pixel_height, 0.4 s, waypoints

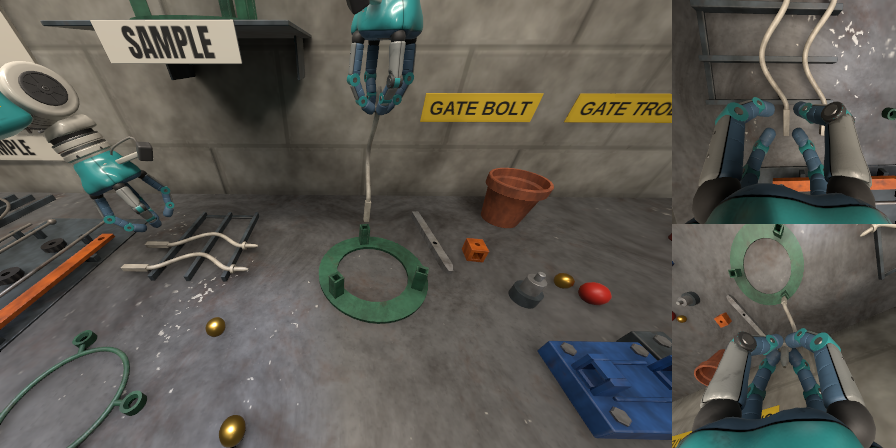R 62 60 364, 0 100 0, -25 0 97, 9, tips 0 -10 121, 11 0 121, 0 12 121, -11 0 122. L -347 250 346, 32 95 -3, 66 -25 -71, 33, tips 0 23 123, 23 0 123, 0 -23 123, -23 0 123. Base. Head 3 37. Camera 330, 0 60 80, 100 0 0

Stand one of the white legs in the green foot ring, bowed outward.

R377104270500500500491t500526480i463500465m500464467r538500462 L147229055503501531499i500500500m500500500r500500499 B500500500
